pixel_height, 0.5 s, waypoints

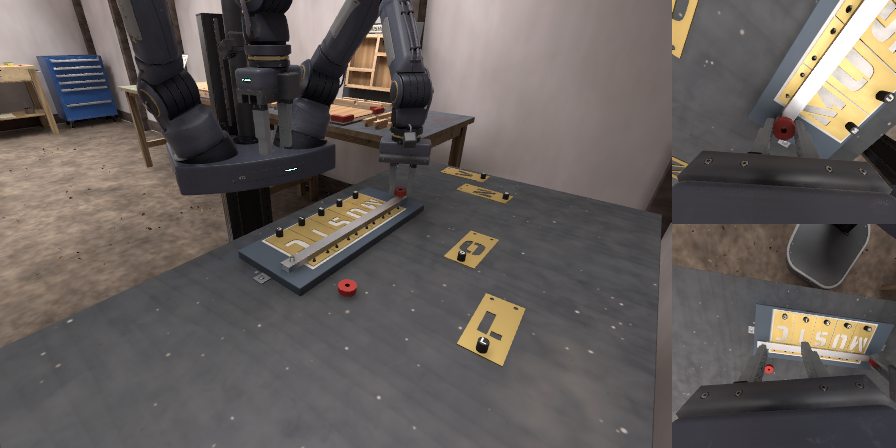R -103 160 579, 0 100 0, 46 0 89, 48. L 157 320 752, 0 100 1, -98 0 20, 29. Base. Camera 372, 0 48 88, 100 0 0

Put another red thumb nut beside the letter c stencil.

R310195146500418500500 L400189051500500500472
